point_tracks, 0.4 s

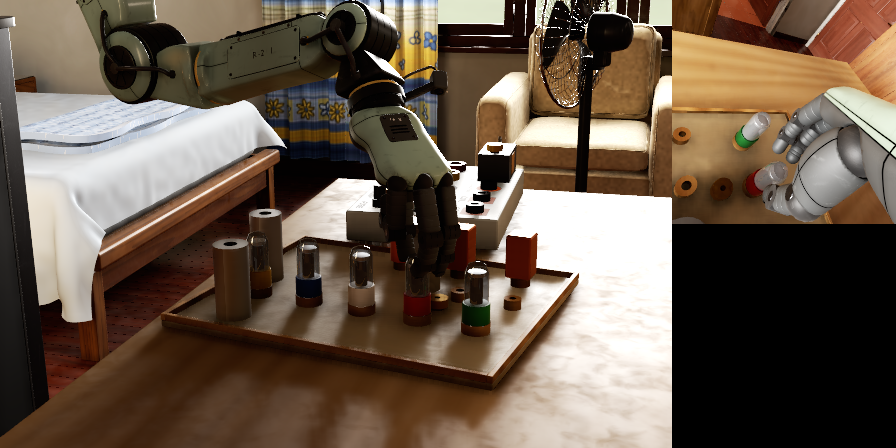R 91 34 1101, 2 96 27, 34 25 -91, 37, tips 19 28 149, 31 84 150, 8 84 150, -13 49 79. Camera 433, -2 -96 -28
0: (417.2, 147.3, 1.068)
1: (406.1, 246.1, 1.127)
2: (427.4, 260.6, 1.075)
3: (0.019, 0.028, 0.149)
4: (0.031, 0.084, 0.150)
5: (0.008, 0.084, 0.150)
6: (-0.013, 0.049, 0.079)

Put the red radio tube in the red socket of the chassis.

0: (416.2, 165.8, 1.074)
1: (407.5, 264.7, 1.128)
2: (424.4, 276.8, 1.086)
3: (0.019, 0.034, 0.149)
4: (0.031, 0.079, 0.150)
5: (0.008, 0.077, 0.150)
6: (-0.013, 0.048, 0.079)
